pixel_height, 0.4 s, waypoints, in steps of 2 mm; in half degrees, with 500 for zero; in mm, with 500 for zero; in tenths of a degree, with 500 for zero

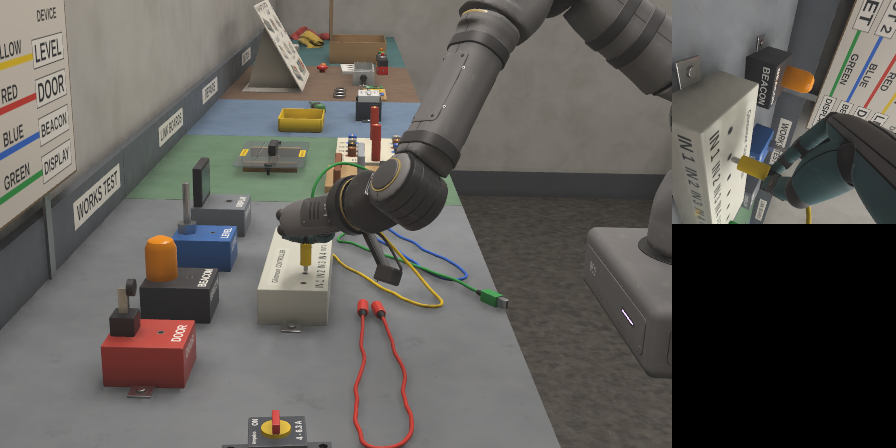R -33 336 1034, -2 52 85, -100 -7 2, 0, tips 13 31 104, 14 46 105, 6 38 53. Base. Camera 1290, 0 29 96, 100 -1 0

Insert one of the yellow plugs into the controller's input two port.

R304241474501500501500t501510496i502490496m500500500 B500500500
